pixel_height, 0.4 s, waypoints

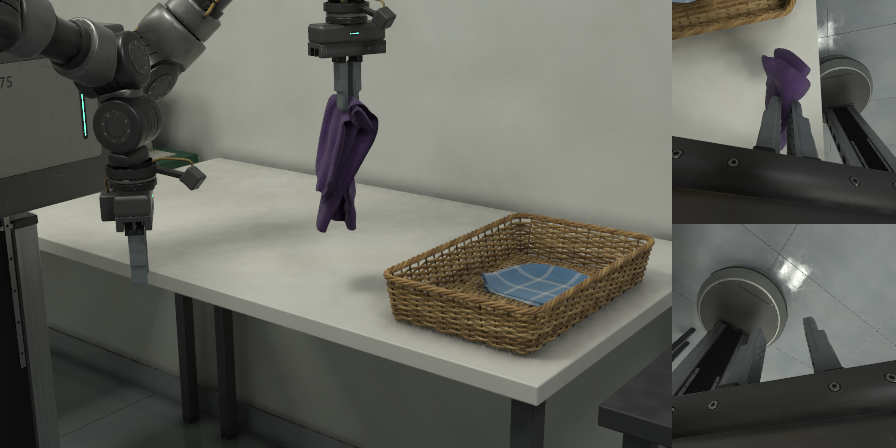R -279 453 1310, 0 100 0, 15 0 -99, 40. L 14 261 1537, 0 100 0, -89 0 -46, 8. Base. Camera 590, 0 29 96, 100 2 0

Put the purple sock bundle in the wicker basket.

R139269137500500500500 L347101329500500500499 B610501502
